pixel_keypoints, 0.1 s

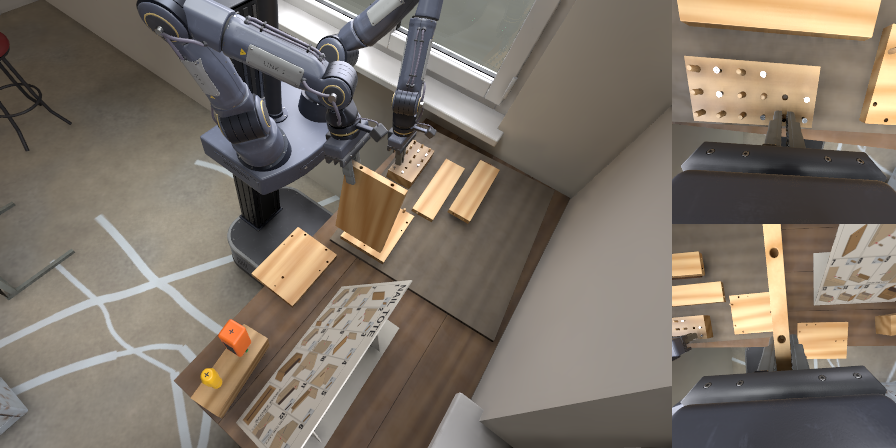R 40 -112 848, 17 66 73, -55 68 -49, 16. L 214 -215 1231, 5 61 79, -56 67 -48, 6. Base. Camera 970, 9 -53 -84

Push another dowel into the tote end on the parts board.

R509361499518423495514430504 L567358493561403495564399491 B500500500
